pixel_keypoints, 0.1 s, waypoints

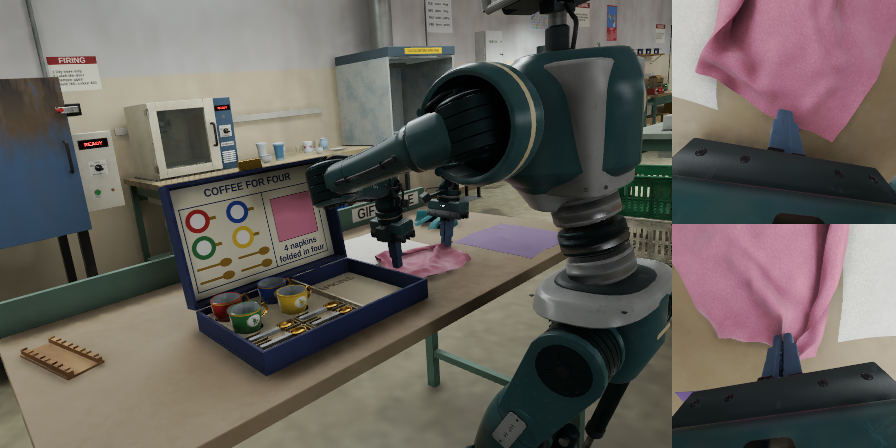R 319 52 1413, -1 99 16, -66 -13 74, 2. L 160 101 1277, 19 93 32, 67 12 -73, 0. Base. Camera 449, -10 -97 -24

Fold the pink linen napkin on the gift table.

R611464501611526502606525498 L553491504568558490551552515 B500500500
